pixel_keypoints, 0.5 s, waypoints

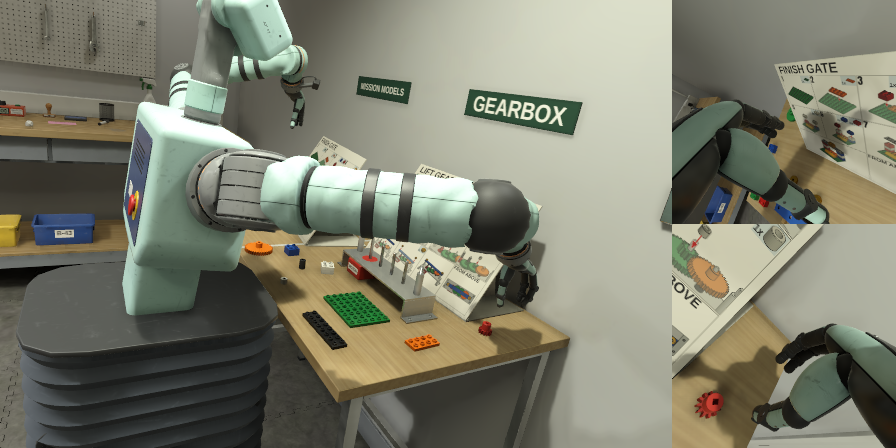R 359 156 923, -14 94 30, 89 -2 46, 48, tips 13 9 105, 20 70 105, 5 69 106. L -120 -300 1358, -14 94 30, -13 29 -95, 81, tips 13 10 103, 18 -89 104, 3 -90 105. Base. Camera 466, 13 -94 -30

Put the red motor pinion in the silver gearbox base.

R692550525667631526687626523t500500500i500499501 L464288501 B500500500
